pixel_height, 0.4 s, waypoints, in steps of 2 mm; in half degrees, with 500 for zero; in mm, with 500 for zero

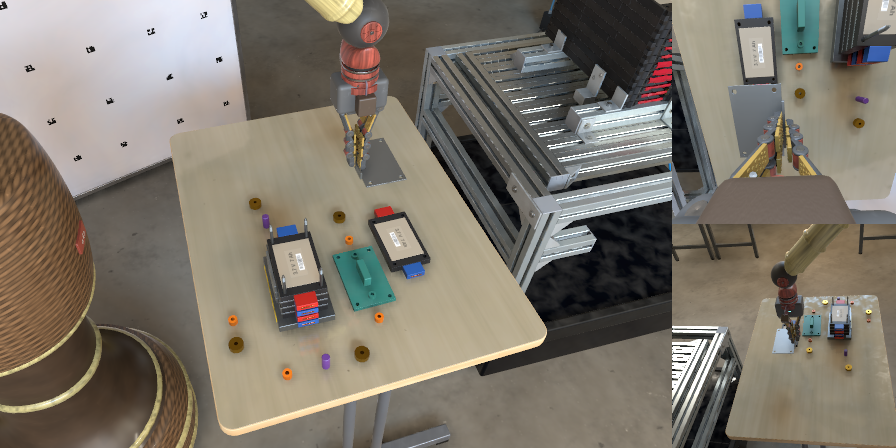R 44 706 815, -1 100 -1, -96 -1 -29, 3. Camera 1538, 1 74 67, 100 -1 0

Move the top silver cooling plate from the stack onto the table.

R370162384502499498497
